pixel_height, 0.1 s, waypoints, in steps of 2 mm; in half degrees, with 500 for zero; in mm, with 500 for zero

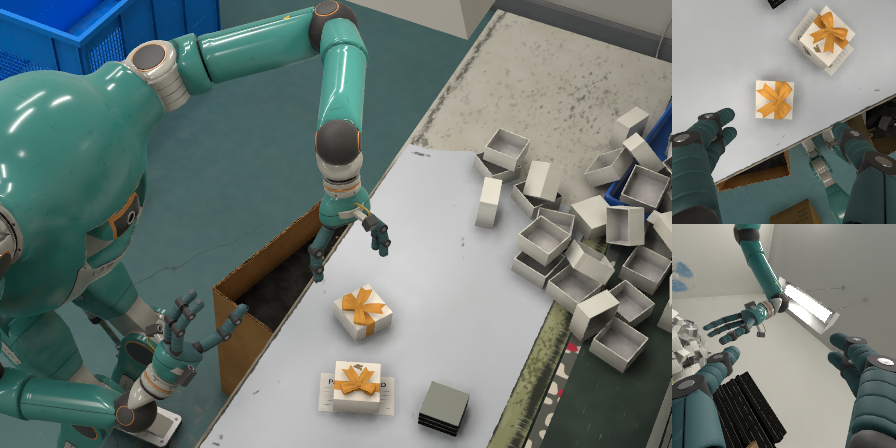R -147 1249 965, 59 -70 40, -57 -71 -41, 100, tips 0 -59 146, 12 58 147, -12 58 147. L 69 1253 1078, 12 97 -19, -84 0 -54, 108, tips 0 63 145, 12 -62 147, -12 -62 147. Camera 2157, 3 73 68, 100 -4 0

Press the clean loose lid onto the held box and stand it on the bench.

done
